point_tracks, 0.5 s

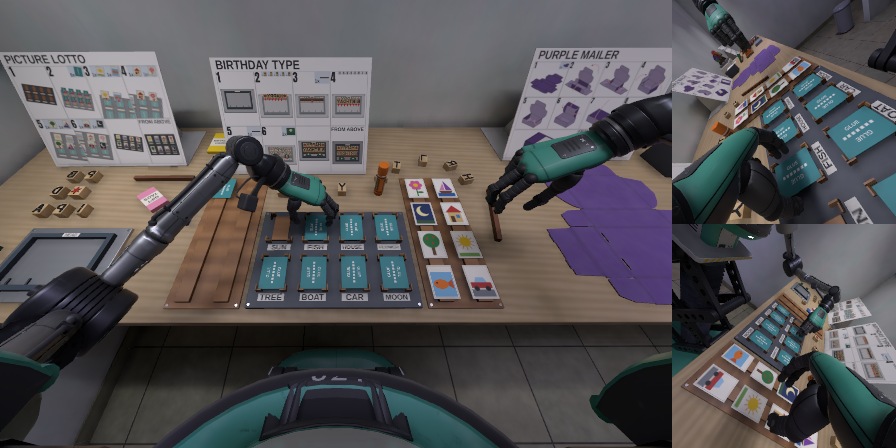R 334 -36 420, 0 56 83, -100 0 0, 44, tips 15 17 124, 24 76 125, 6 77 125, -10 40 67, -21 39 59. L -57 -10 551, 1 57 82, -100 2 0, 62, tips 15 -8 125, 24 -84 125, 7 -85 125, -10 -41 60, -22 -41 54. Base. Head 0 48. Camera 493, 0 -57 -82
0: (568.2, 150.6, 0.321)
1: (530.3, 203.8, 0.420)
2: (495.9, 203.7, 0.420)
3: (0.015, 0.017, 0.124)
4: (0.024, 0.076, 0.125)
5: (0.006, 0.077, 0.125)
6: (-0.010, 0.040, 0.067)
7: (-0.021, 0.039, 0.059)
10: (306.0, 184.1, 0.452)
11: (295.1, 219.1, 0.551)
12: (328.4, 218.5, 0.551)
13: (0.015, -0.008, 0.125)
14: (0.024, -0.084, 0.125)
15: (0.007, -0.085, 0.125)
16: (-0.010, -0.041, 0.060)
17: (-0.022, -0.041, 0.054)
base: (0.000, 0.000, 0.000)
head: (0.001, 0.846)

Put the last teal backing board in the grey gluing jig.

0: (568.0, 150.6, 0.321)
1: (530.2, 203.8, 0.420)
2: (495.8, 203.7, 0.420)
3: (0.015, 0.018, 0.125)
6: (-0.010, 0.041, 0.066)
10: (262.1, 163.9, 0.471)
11: (258.5, 201.2, 0.569)
12: (291.7, 200.8, 0.569)
13: (0.015, -0.007, 0.125)
14: (0.024, -0.086, 0.125)
15: (0.007, -0.087, 0.125)
16: (-0.010, -0.039, 0.065)
17: (-0.022, -0.040, 0.057)
head: (0.001, 0.844)
